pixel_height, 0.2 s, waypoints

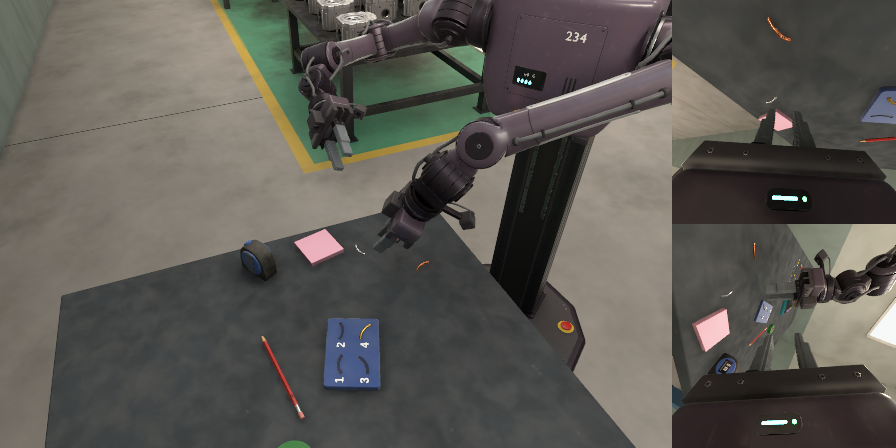R -11 524 826, 24 29 -93, 45 -88 -15, 30. L 62 622 688, -45 85 27, -30 14 -94, 24. Camera 698, -3 64 76, 100 4 0

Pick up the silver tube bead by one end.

R348164155476501488500 L371239052495520517500
